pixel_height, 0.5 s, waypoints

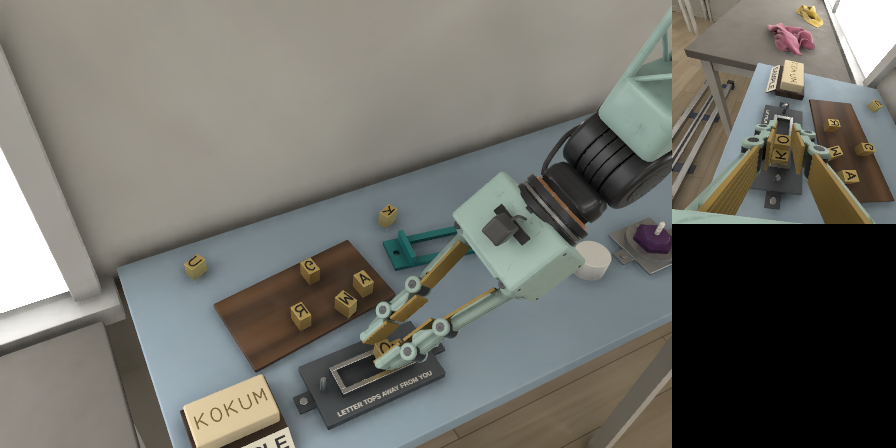R 82 647 408, -68 68 -27, -44 -9 89, 25. Camera 717, 2 73 68, 100 -3 0

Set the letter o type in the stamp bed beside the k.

R388345061498500499490
